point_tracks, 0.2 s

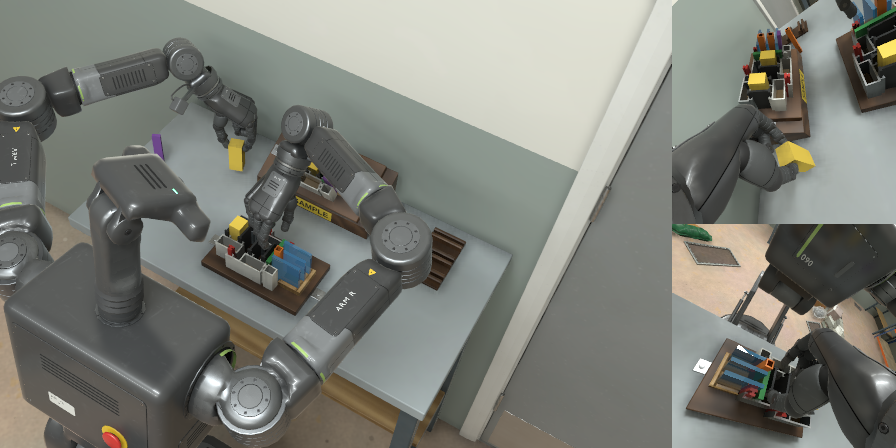R -114 21 1468, -6 63 77, -61 59 -53, 25, tips 15 19 124, 15 74 125, 6 44 74, -10 40 66, -22 39 59. L -205 -165 1632, -7 62 78, -98 -17 5, 13, tips 15 -25 124, 15 -63 125, 6 -44 70, -10 -40 61, -21 -40 55. Base. Camera 1277, 7 -62 -78
0: (274.1, 191.4, 1.375)
1: (282.1, 227.0, 1.480)
2: (266.5, 241.1, 1.456)
3: (0.015, 0.019, 0.124)
4: (0.015, 0.074, 0.125)
5: (0.006, 0.044, 0.074)
6: (-0.010, 0.040, 0.066)
7: (-0.022, 0.039, 0.059)
10: (234.8, 101.2, 1.539)
11: (228.8, 142.8, 1.633)
12: (244.4, 145.4, 1.632)
13: (0.015, -0.025, 0.124)
14: (0.015, -0.063, 0.125)
15: (0.006, -0.044, 0.070)
16: (-0.010, -0.040, 0.061)
17: (-0.021, -0.040, 0.055)
base: (0.000, 0.000, 0.000)

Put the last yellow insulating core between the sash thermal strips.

0: (288.2, 184.7, 1.372)
1: (295.7, 222.5, 1.474)
2: (279.3, 233.0, 1.456)
3: (0.015, 0.022, 0.124)
4: (0.015, 0.071, 0.125)
7: (-0.021, 0.039, 0.059)
10: (235.7, 97.1, 1.502)
11: (232.7, 140.7, 1.595)
12: (242.7, 141.2, 1.596)
13: (0.016, -0.042, 0.120)
14: (0.018, -0.047, 0.120)
15: (0.006, -0.044, 0.067)
16: (-0.010, -0.041, 0.058)
17: (-0.021, -0.039, 0.053)
